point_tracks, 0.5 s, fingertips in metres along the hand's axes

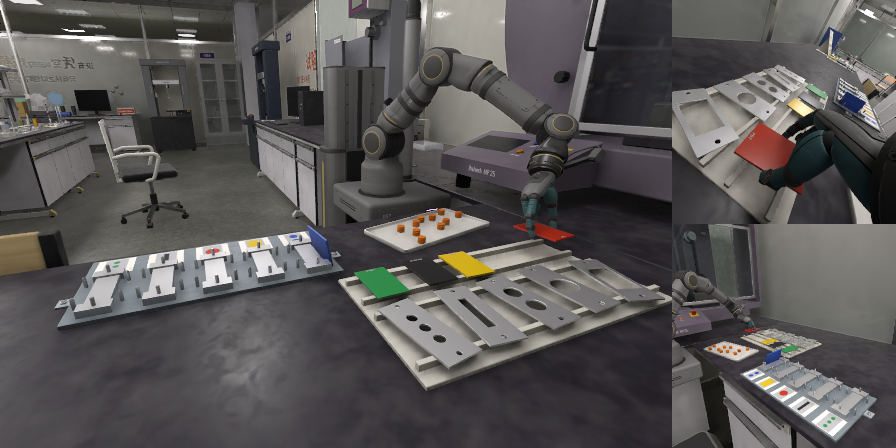R 409 9 689, 17 99 4, -89 17 -42, 34, tips 13 8 105, 13 72 105, 5 36 55. Base. Camera 1112, -1 -94 -35
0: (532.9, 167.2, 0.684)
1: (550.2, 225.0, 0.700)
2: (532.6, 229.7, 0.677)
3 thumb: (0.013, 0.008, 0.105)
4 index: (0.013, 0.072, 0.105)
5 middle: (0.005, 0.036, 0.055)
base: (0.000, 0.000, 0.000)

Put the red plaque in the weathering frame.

0: (533.0, 165.7, 0.683)
1: (547.9, 224.2, 0.696)
2: (535.0, 227.6, 0.679)
3 thumb: (0.014, 0.022, 0.103)
4 index: (0.014, 0.060, 0.105)
5 middle: (0.005, 0.037, 0.053)
